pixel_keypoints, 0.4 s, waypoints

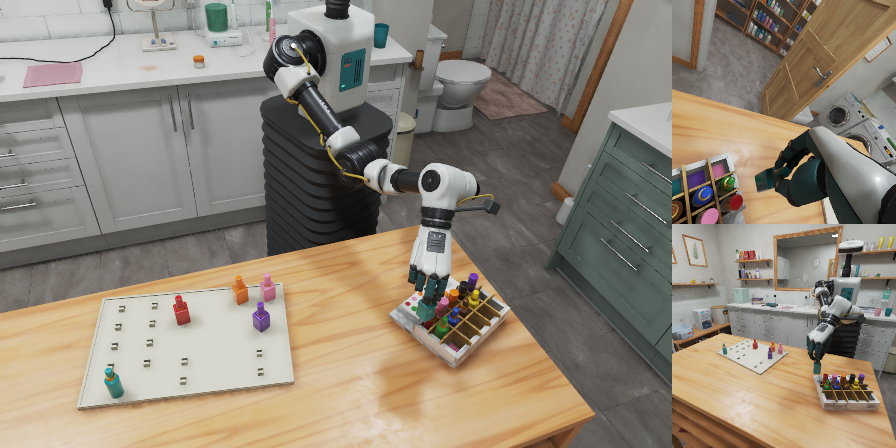R 194 139 999, -6 78 62, -15 60 -78, 8, tips 15 35 124, 22 57 125, 4 59 125, -10 40 66, -22 39 59. Base. Camera 923, 6 -76 -64

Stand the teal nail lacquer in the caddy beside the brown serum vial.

R604532500593594497593604503t500507498i499495498m500497499r500500499l500500500 B523539576
